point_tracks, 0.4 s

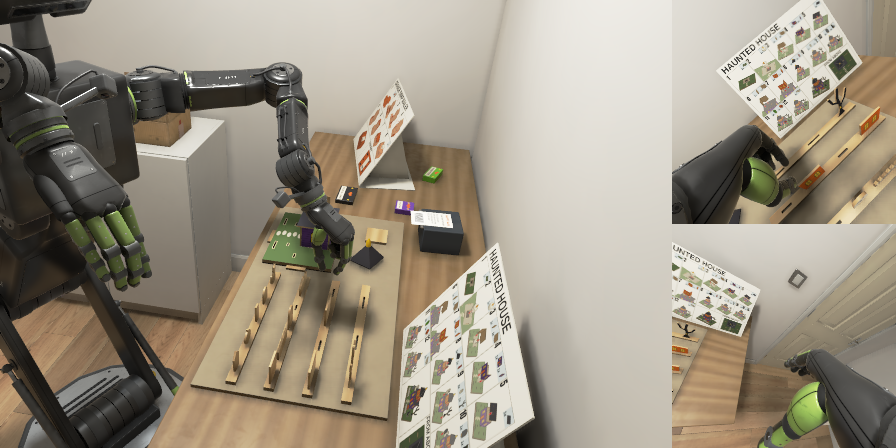R -278 35 638, -7 85 52, 83 34 -45, 96, tips 15 -12 123, 21 106 124, 4 106 125, -13 107 122, -28 104 102. L -13 92 1118, -11 89 44, -93 -25 27, 8, tips 15 -31 124, 15 -63 125, 6 -44 74, -10 -40 66, -21 -39 59. Base. Camera 806, 7 -85 -52
0: (90.6, 162.2, 0.576)
1: (78.7, 235.4, 0.664)
2: (138.9, 270.0, 0.612)
3: (0.015, -0.012, 0.123)
4: (0.021, 0.106, 0.124)
5: (0.004, 0.106, 0.125)
6: (-0.013, 0.107, 0.122)
7: (-0.028, 0.104, 0.102)
10: (335.0, 215.9, 1.065)
11: (323.0, 264.4, 1.122)
12: (334.9, 267.9, 1.115)
13: (0.015, -0.031, 0.124)
14: (0.015, -0.063, 0.125)
15: (0.006, -0.044, 0.074)
16: (-0.010, -0.040, 0.066)
17: (-0.021, -0.039, 0.059)
base: (0.000, 0.000, 0.000)

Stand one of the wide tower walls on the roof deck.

0: (90.1, 162.0, 0.576)
1: (78.5, 235.2, 0.664)
2: (138.7, 269.7, 0.612)
10: (331.8, 245.6, 1.091)
11: (321.0, 293.1, 1.143)
12: (333.4, 295.2, 1.140)
13: (0.015, -0.030, 0.124)
14: (0.015, -0.062, 0.125)
